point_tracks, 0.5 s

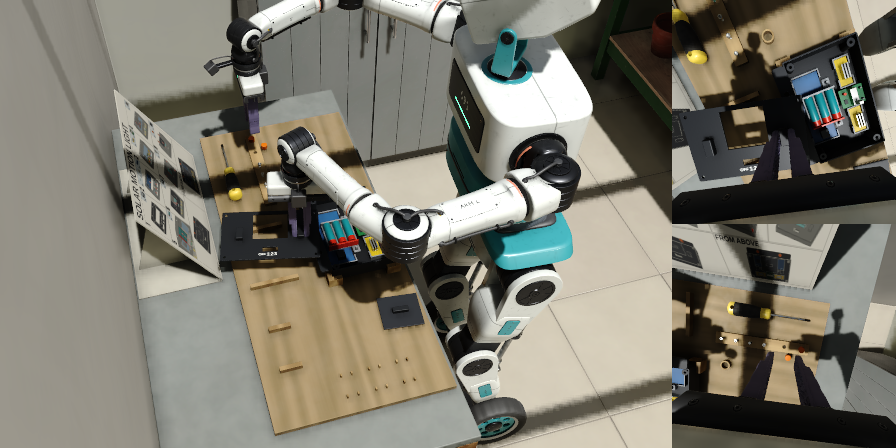R -206 -250 1947, -1 65 76, -28 -73 62, 37. L -79 12 1763, 0 65 76, 100 -3 3, 15. Base. Camera 2312, 0 -65 -76
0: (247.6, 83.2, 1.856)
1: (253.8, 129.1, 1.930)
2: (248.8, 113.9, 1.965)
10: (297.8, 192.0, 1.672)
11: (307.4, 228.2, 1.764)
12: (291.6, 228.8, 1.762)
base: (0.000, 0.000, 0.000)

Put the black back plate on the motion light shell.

0: (247.7, 83.1, 1.856)
1: (253.8, 129.0, 1.930)
2: (248.9, 113.8, 1.965)
10: (313.0, 178.8, 1.696)
11: (317.6, 213.2, 1.791)
12: (310.6, 217.5, 1.783)
